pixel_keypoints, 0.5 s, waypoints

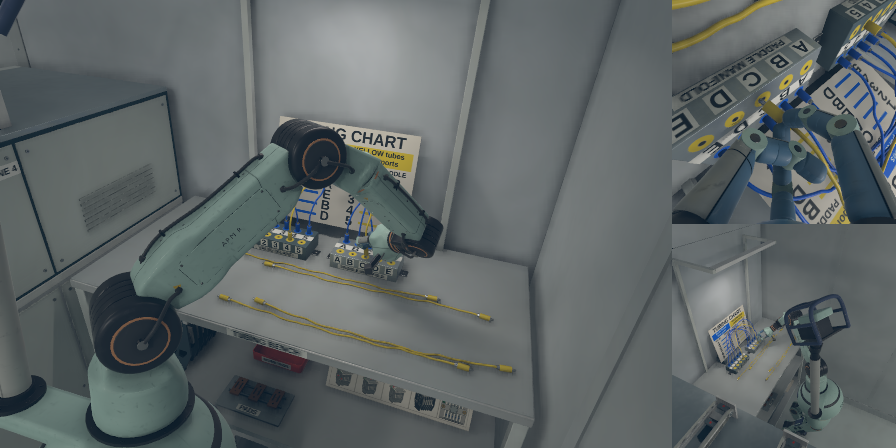R 84 59 1176, -40 13 91, -28 -96 1, 14, tips 0 28 100, 9 2 142, -8 1 142. Base. Camera 712, 4 -87 -49

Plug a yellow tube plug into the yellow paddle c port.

R554518494532531495530521495t500500500i488498493m513498492 B500500500
